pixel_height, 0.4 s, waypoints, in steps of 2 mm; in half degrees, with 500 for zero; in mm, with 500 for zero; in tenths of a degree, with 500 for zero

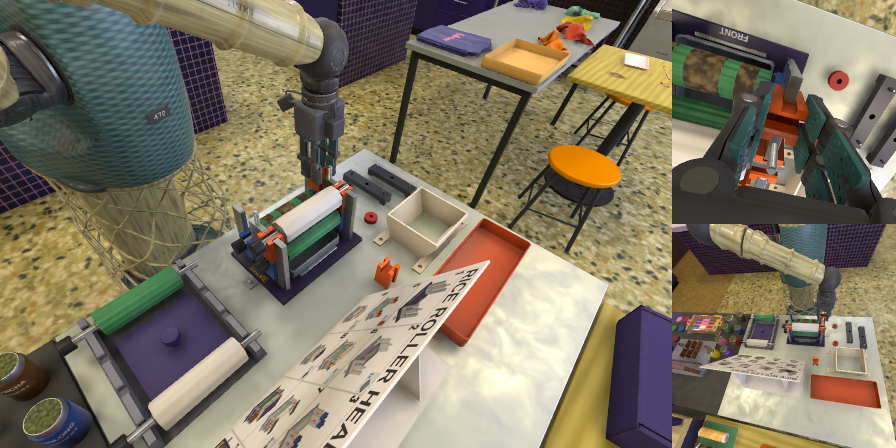R -15 427 555, 0 100 0, 69 0 73, 30. Base. Camera 1432, 4 73 68, 100 -5 0

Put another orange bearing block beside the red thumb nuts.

R323134541500500500470
